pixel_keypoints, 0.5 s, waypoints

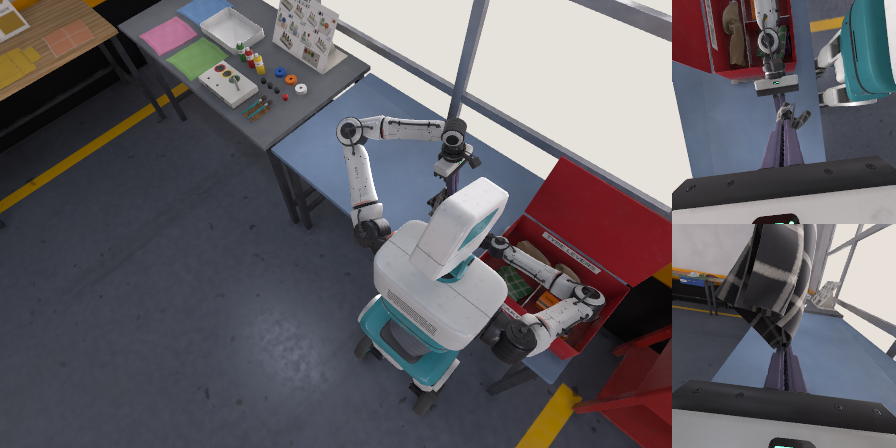R 386 -40 1522, -66 -46 59, 71 -64 29, 3. L 385 -109 1330, 21 58 79, -71 64 -28, 3. Base. Camera 1489, -8 -48 -87

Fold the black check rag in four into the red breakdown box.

R627505500597487499603479501 L612403475613445476619434475 B500500500
